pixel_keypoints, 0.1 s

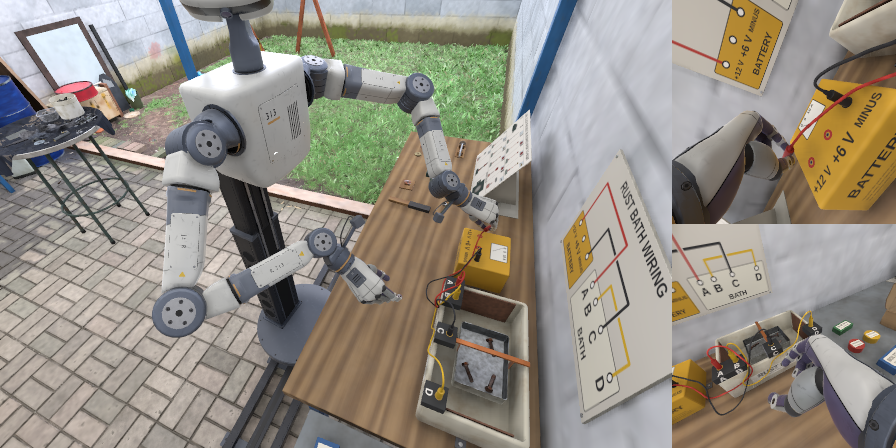R 142 161 797, 68 31 67, 38 63 -68, 30, tips 15 16 124, 15 78 125, 6 43 74, -10 40 66, -21 39 60. L 496 11 1025, 50 48 72, -71 -24 66, 1, tips 15 -37 124, 16 -61 126, 6 -45 64, -10 -42 57, -22 -41 52. Base. Camera 891, -5 -72 -69

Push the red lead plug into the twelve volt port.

R525579500550584497558602504t500500500m500500500r500499500l500500500 L643469503645501497649502503t501491498i501509497m500500500r500500500l501500500 B500500500
